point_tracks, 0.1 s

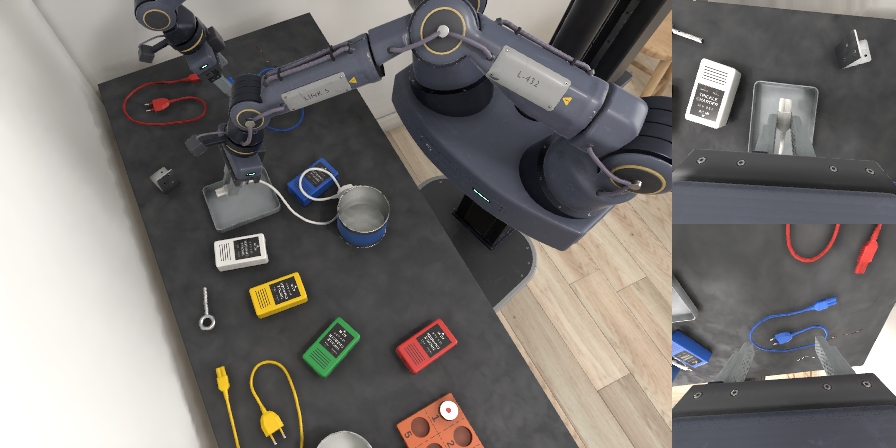R -230 -309 1010, 33 28 90, -36 -85 39, 80. L -207 -78 953, -31 53 79, -42 -82 39, 18. Base. Camera 912, 0 -42 -91
0: (191.2, 39.9, 0.901)
1: (231.8, 93.2, 0.990)
2: (219.1, 58.5, 1.029)
10: (240.1, 143.7, 0.858)
11: (227.3, 176.1, 0.960)
12: (233.6, 191.3, 0.945)
base: (0.000, 0.000, 0.000)

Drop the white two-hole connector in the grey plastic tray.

0: (191.3, 39.9, 0.902)
1: (231.9, 93.2, 0.991)
2: (219.2, 58.5, 1.030)
10: (239.6, 145.7, 0.864)
11: (228.7, 181.3, 0.963)
12: (232.0, 189.3, 0.955)
base: (0.000, 0.000, 0.001)
